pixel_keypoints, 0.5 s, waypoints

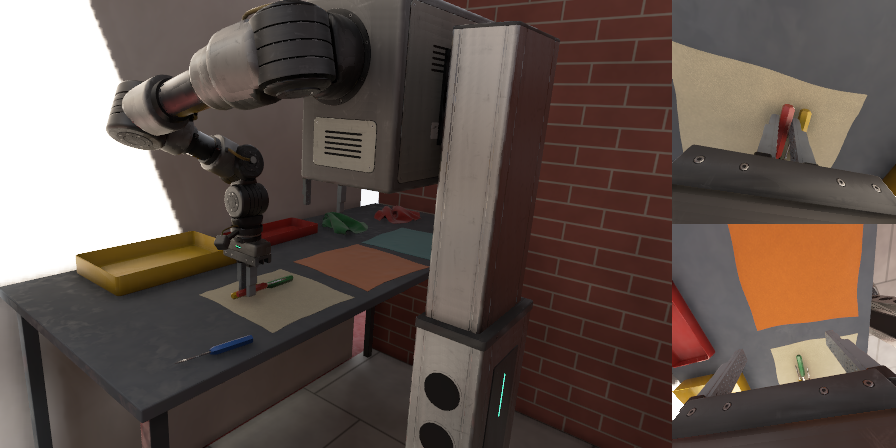R -35 -54 1274, -5 97 25, 76 20 -62, 110. L -203 149 1073, -4 97 25, -77 -19 62, 16. Base. Camera 448, 4 -97 -25

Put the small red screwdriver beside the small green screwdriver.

R488403500 L411528503407600501415605505 B500500500
